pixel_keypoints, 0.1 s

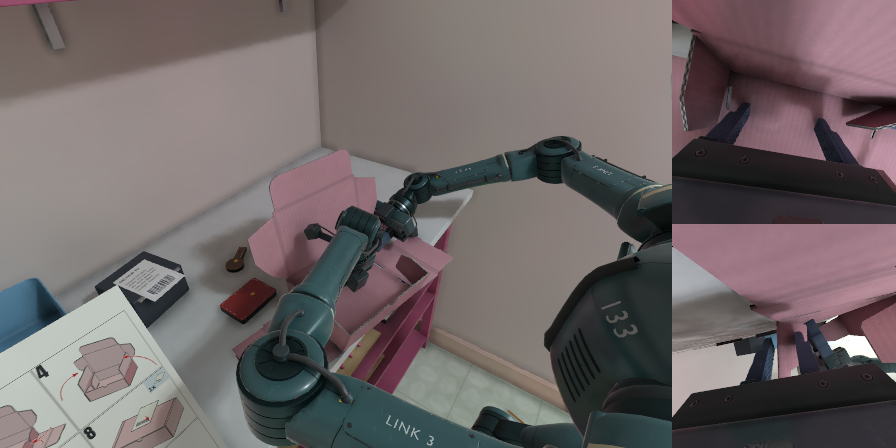R 63 59 849, -66 71 -24, 66 41 -63, 29. L 2 144 761, -17 66 73, 74 -41 54, 90. Base. Camera 1359, -2 -81 -58

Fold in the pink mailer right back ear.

R563476519522519526542538516 L511558509519589505482629511 B500500500
